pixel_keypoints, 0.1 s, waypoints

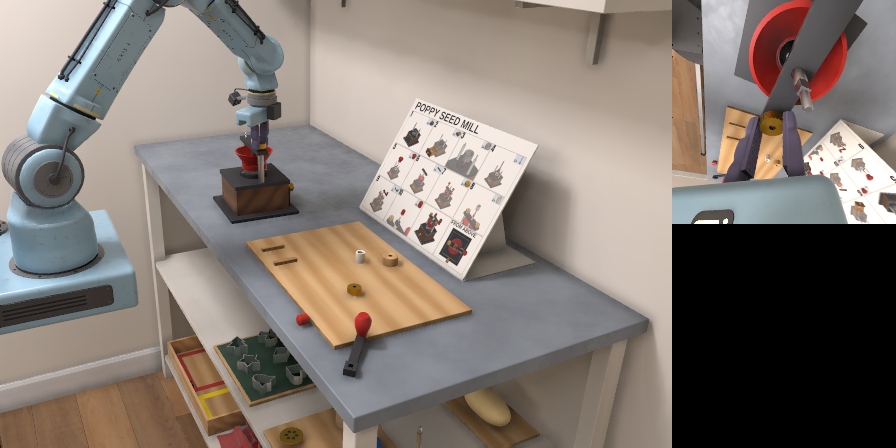R -170 -193 1579, -2 91 41, 46 -35 81, 24. Camera 644, 2 -92 -40

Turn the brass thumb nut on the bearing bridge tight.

R427300497425378505433376489
